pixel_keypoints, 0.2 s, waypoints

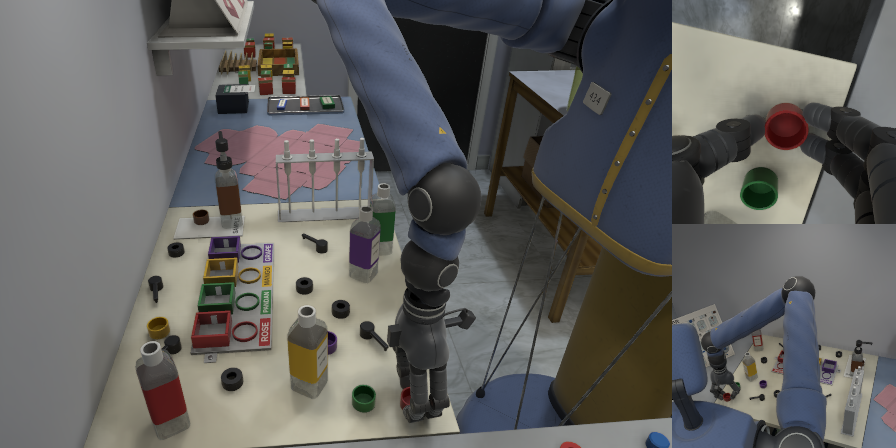R 124 273 821, 0 84 54, 23 52 -82, 30, tips 0 -27 176, 15 25 178, -15 26 178. Base. Camera 710, 0 -83 -55

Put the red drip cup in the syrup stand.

R582663493571731486579757501t500507497i500495498m500494498 B500500500
